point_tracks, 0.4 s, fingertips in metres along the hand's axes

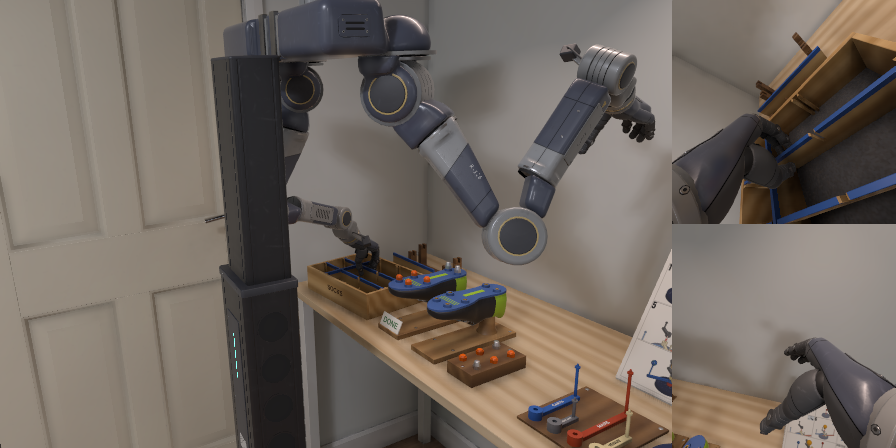R 525 -165 1109, 0 63 78, 89 -35 28, 96, tips 15 -12 123, 21 106 124, 4 106 125, -13 107 122, -28 104 102. L 91 142 1766, -5 88 46, -79 25 -57, 15, tips 15 -31 124, 24 -61 125, 7 -61 125, -10 -41 59, -22 -40 54. Base. Camera 664, -4 -96 -26
0: (630.6, 87.6, 1.015)
1: (582.9, 147.4, 1.092)
2: (628.5, 128.9, 1.125)
3 thumb: (0.015, -0.012, 0.123)
4 index: (0.021, 0.106, 0.124)
5 middle: (0.004, 0.106, 0.125)
6 ring: (-0.013, 0.107, 0.122)
7 little: (-0.028, 0.104, 0.102)
10: (367.3, 235.1, 1.711)
11: (360.1, 270.9, 1.756)
12: (368.6, 267.5, 1.776)
13 thumb: (0.015, -0.031, 0.124)
14 index: (0.024, -0.061, 0.125)
15 middle: (0.007, -0.061, 0.125)
16 ring: (-0.010, -0.041, 0.059)
17 little: (-0.022, -0.040, 0.054)
base: (0.000, 0.000, 0.000)

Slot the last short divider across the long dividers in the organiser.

0: (630.5, 87.8, 1.016)
1: (582.8, 147.6, 1.093)
2: (628.5, 129.0, 1.125)
10: (367.6, 233.3, 1.709)
11: (359.5, 269.5, 1.753)
12: (369.7, 265.4, 1.776)
13 thumb: (0.015, -0.028, 0.124)
14 index: (0.024, -0.066, 0.125)
15 middle: (0.007, -0.065, 0.125)
16 ring: (-0.010, -0.041, 0.063)
17 little: (-0.022, -0.040, 0.058)
